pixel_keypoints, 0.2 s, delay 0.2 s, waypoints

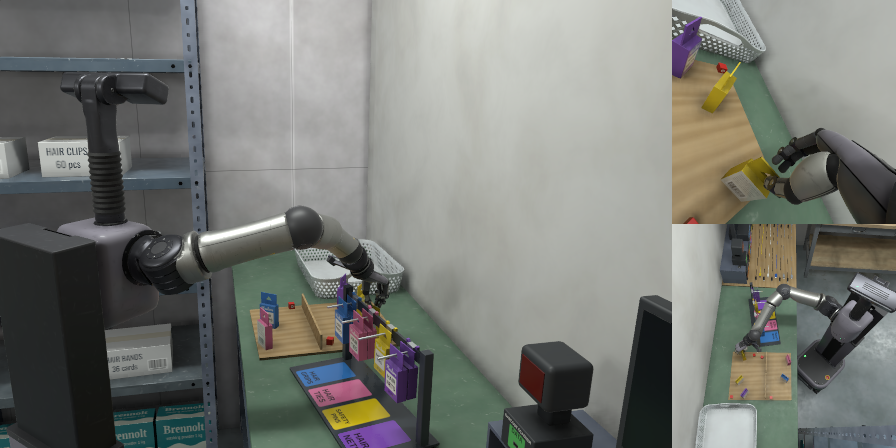R 105 221 1528, -1 97 25, 83 -14 55, 14, tips 13 26 105, 20 53 106, 5 53 105, -8 34 55. Base. Camera 721, 1 -97 -26

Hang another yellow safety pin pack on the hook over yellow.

R538559500531622499543617502t499499500i500500500m502500500r500500500 B500500500
